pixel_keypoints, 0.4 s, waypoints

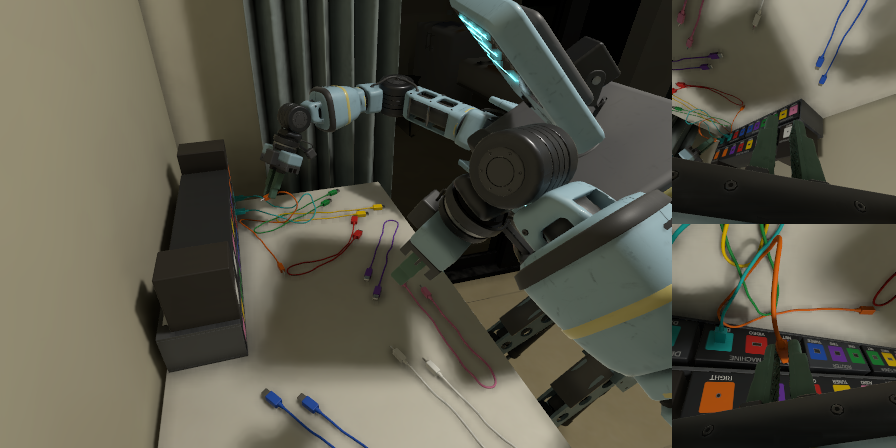R -178 -84 1077, -33 92 20, 71 38 -59, 11. L 92 59 518, -37 54 76, -63 45 -63, 14. Base. Camera 1433, -2 -83 -56

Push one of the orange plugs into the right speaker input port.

R442360556425413570426417573 L625491500562577500576556500 B500500500
